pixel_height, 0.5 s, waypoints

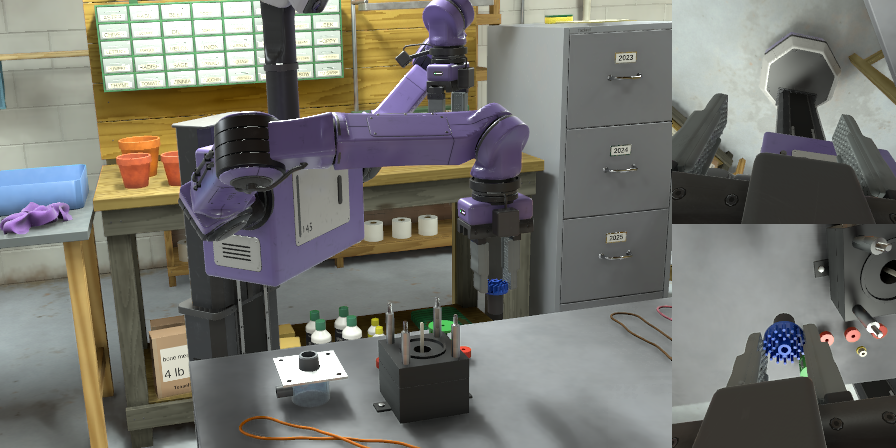R 214 388 1085, 1 100 0, -97 1 -23, 34. L 206 229 1513, 0 100 0, -51 0 -86, 94. Base. Camera 550, -1 26 97, 100 4 0

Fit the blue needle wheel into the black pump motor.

R424275191500500501491 L447127322500500500500 B500500500
